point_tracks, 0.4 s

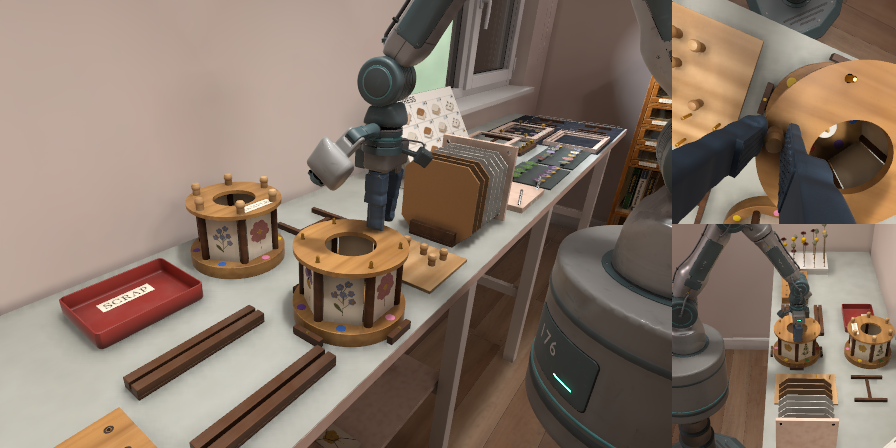R 75 -4 809, -3 91 42, -57 33 -75, 17. Base. Camera 496, 2 -90 -43
0: (380.6, 157.2, 0.759)
1: (381.0, 217.6, 0.823)
2: (370.8, 224.2, 0.795)
base: (0.000, 0.000, 0.000)

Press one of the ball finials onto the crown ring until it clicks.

0: (380.8, 158.0, 0.759)
1: (382.3, 217.6, 0.827)
2: (369.1, 226.0, 0.791)
